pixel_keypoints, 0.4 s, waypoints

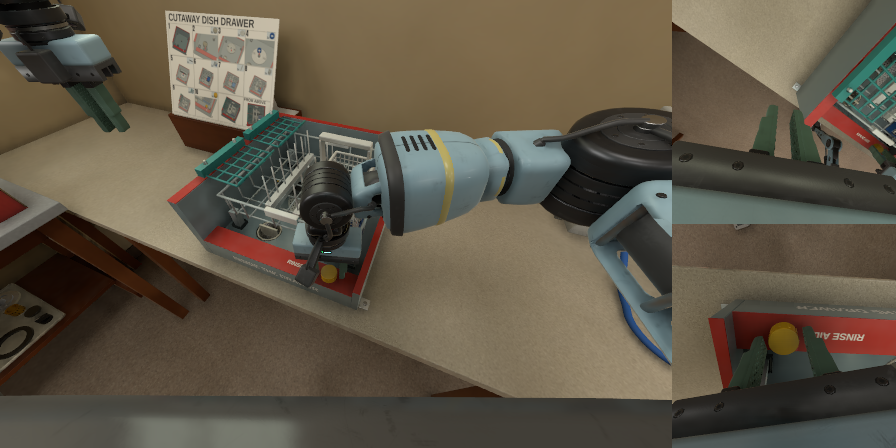R -15 96 461, -1 65 76, -100 -8 5, 44. L -402 -181 404, 0 65 76, 100 -2 1, 16. Base. Camera 501, 0 -65 -76

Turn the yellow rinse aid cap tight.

R490516498502553535481584463 L213222501288349500268349500 B500500500
